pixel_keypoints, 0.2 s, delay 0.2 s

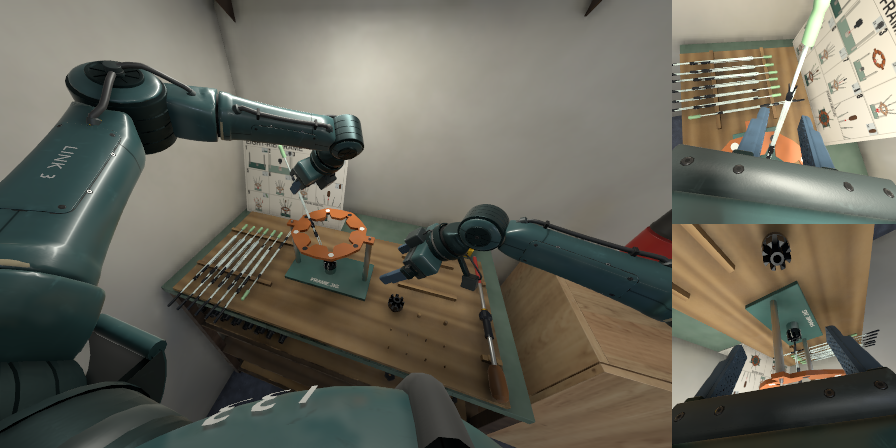R 140 91 524, -47 41 78, -56 54 -63, 96. L -89 -99 575, -51 27 82, 65 -49 57, 36. Base. Head 19 40. Camera 1342, 0 -77 -64

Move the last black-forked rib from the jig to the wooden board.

R600531500 L482414538465444513458449550 B500500500 E500500
